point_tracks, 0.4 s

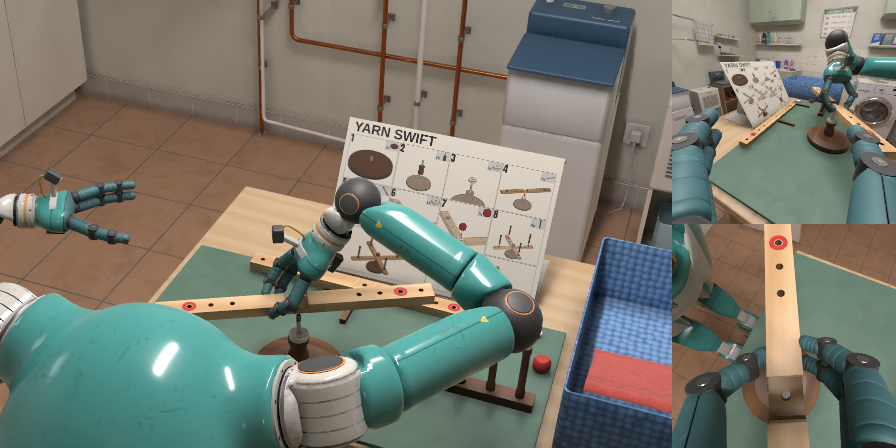R -101 128 1681, -58 70 42, -13 -58 80, 27, tips 0 -23 144, 12 22 146, -12 22 146. L -365 -18 1761, 99 2 13, 9 57 -82, 126, tips 0 75 145, 12 -74 147, -12 -74 147. Base. Camera 1225, 2 -82 -57
0: (315.0, 250.5, 1.631)
1: (274.6, 310.2, 1.662)
2: (272.3, 291.7, 1.700)
3: (0.000, -0.023, 0.144)
4: (0.012, 0.022, 0.146)
5: (-0.012, 0.022, 0.146)
10: (51.7, 210.8, 1.746)
11: (119.9, 236.9, 1.701)
12: (126.3, 189.5, 1.821)
13: (0.000, 0.075, 0.145)
14: (0.012, -0.074, 0.147)
15: (-0.012, -0.074, 0.147)
base: (0.000, 0.000, 0.000)

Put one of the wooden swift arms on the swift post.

0: (317.8, 259.0, 1.629)
1: (276.9, 315.6, 1.666)
2: (275.2, 302.9, 1.692)
3: (0.000, 0.009, 0.128)
4: (0.012, -0.004, 0.135)
5: (-0.012, -0.004, 0.135)
10: (51.7, 210.9, 1.746)
11: (119.8, 236.9, 1.702)
12: (126.2, 189.6, 1.821)
